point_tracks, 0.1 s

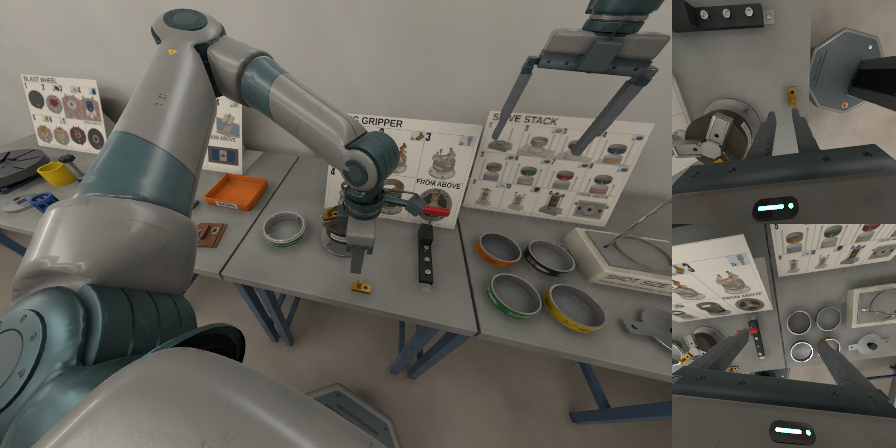R 403 -171 451, 0 69 72, 87 35 -34, 128. L 48 86 518, 0 69 73, -14 72 -68, 30. Base. Camera 521, 0 -69 -72
0: (582.5, 67.1, 0.365)
1: (494.2, 130.5, 0.476)
2: (581.0, 147.0, 0.426)
10: (360.1, 224.9, 0.430)
11: (354.9, 269.6, 0.500)
12: (356.5, 251.5, 0.535)
base: (0.000, 0.000, 0.000)

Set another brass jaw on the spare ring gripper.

0: (582.8, 67.2, 0.364)
1: (494.4, 130.6, 0.476)
2: (581.2, 147.1, 0.426)
10: (364.7, 242.3, 0.432)
11: (358.4, 284.2, 0.503)
12: (361.6, 265.6, 0.536)
